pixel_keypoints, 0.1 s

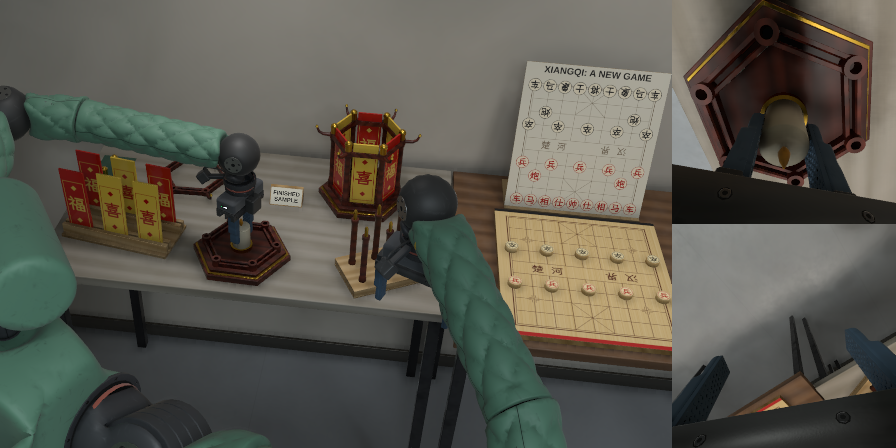R 126 133 1369, -4 78 62, -86 -35 38, 110. L -209 19 1859, -5 78 63, 51 -52 68, 37. Base. Camera 1256, 4 -78 -63

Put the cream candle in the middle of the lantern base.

R583536500 L404446500415498504395525497 B500500500
